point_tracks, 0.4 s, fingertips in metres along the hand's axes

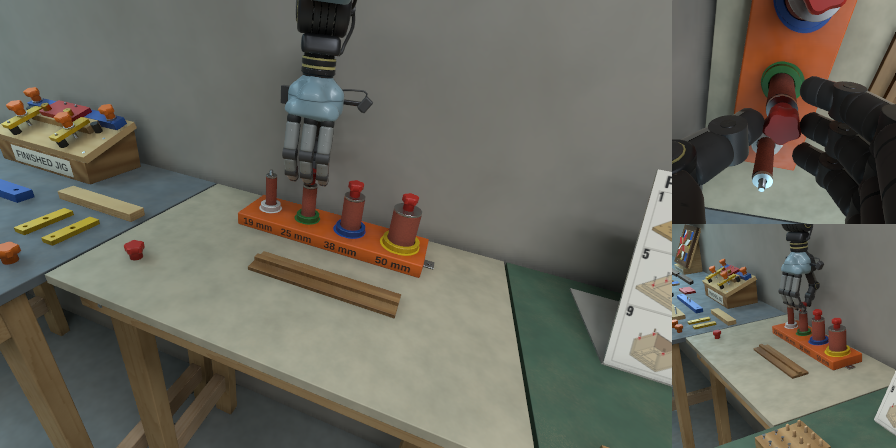R -51 -110 674, -11 87 48, -14 47 -87, 27, tips 0 -27 176, 30 21 178, 0 23 178, -30 19 178. Camera 384, 12 -86 -49
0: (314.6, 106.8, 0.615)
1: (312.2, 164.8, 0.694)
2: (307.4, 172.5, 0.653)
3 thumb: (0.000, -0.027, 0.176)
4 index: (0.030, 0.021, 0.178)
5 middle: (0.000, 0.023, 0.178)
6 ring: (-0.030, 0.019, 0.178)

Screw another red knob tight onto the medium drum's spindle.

0: (314.0, 107.1, 0.616)
1: (314.7, 167.2, 0.685)
2: (304.3, 170.2, 0.664)
3 thumb: (0.000, -0.013, 0.172)
4 index: (0.030, 0.018, 0.177)
5 middle: (0.000, 0.016, 0.176)
6 ring: (-0.030, 0.016, 0.177)
